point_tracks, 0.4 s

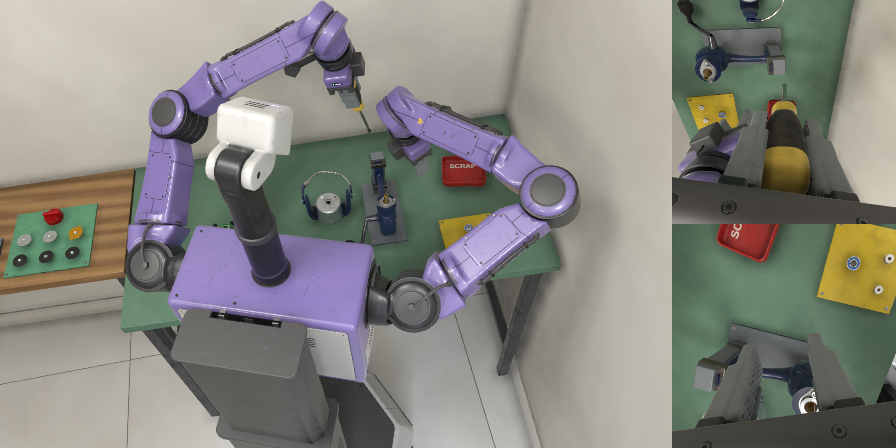R 179 -137 1387, 26 40 88, 50 72 -48, 41. L 34 -267 1280, 28 38 88, 5 -92 38, 30. Base. Camera 1281, -9 -57 -82
0: (406.3, 133.2, 1.282)
1: (407.1, 152.5, 1.402)
2: (422.6, 170.9, 1.373)
10: (335.6, 58.1, 1.174)
11: (352.1, 83.6, 1.290)
12: (351.0, 103.9, 1.271)
base: (0.000, 0.000, 0.000)

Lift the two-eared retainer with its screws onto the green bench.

0: (366.1, 154.9, 1.267)
1: (372.1, 176.9, 1.384)
2: (384.3, 196.3, 1.350)
10: (324.6, 46.2, 1.183)
11: (345.8, 75.1, 1.292)
12: (344.4, 83.7, 1.286)
